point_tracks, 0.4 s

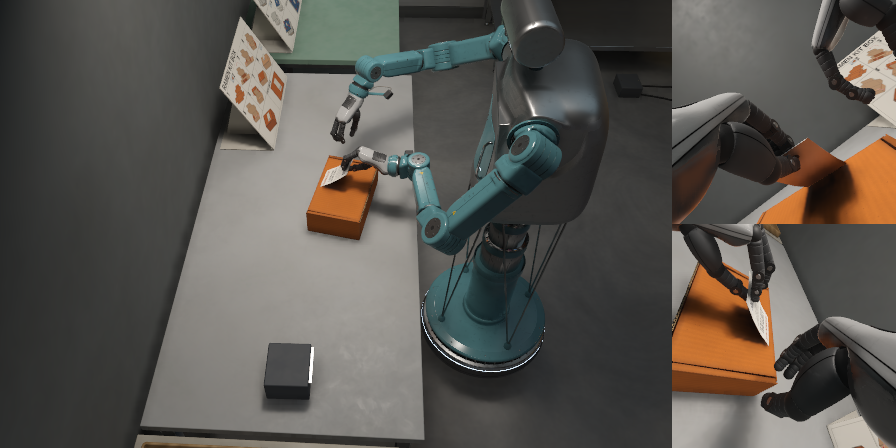R 35 -280 1995, -2 68 73, -72 50 -48, 30, tips 15 25 124, 21 69 125, 4 70 125. L 36 -175 1907, -71 30 64, 68 55 49, 0, tips 15 -40 124, 21 -50 125, 5 -53 125. Base. Camera 1485, -2 -65 -76
0: (347.0, 104.4, 1.907)
1: (351.3, 131.8, 2.007)
2: (340.3, 138.6, 1.983)
3: (0.015, 0.025, 0.124)
4: (0.021, 0.069, 0.125)
5: (0.004, 0.070, 0.125)
10: (376.2, 150.9, 1.830)
11: (348.9, 167.6, 1.912)
12: (344.5, 163.7, 1.902)
13: (0.015, -0.040, 0.124)
14: (0.021, -0.050, 0.125)
15: (0.005, -0.053, 0.125)
base: (0.000, 0.000, 0.000)

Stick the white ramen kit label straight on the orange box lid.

0: (342.6, 114.2, 1.886)
1: (347.3, 141.4, 1.986)
2: (336.0, 148.5, 1.962)
3: (0.015, 0.024, 0.124)
5: (0.004, 0.069, 0.125)
10: (382.2, 159.4, 1.849)
11: (355.0, 175.7, 1.931)
12: (350.6, 171.9, 1.921)
13: (0.016, -0.049, 0.120)
14: (0.020, -0.043, 0.122)
15: (0.005, -0.050, 0.123)
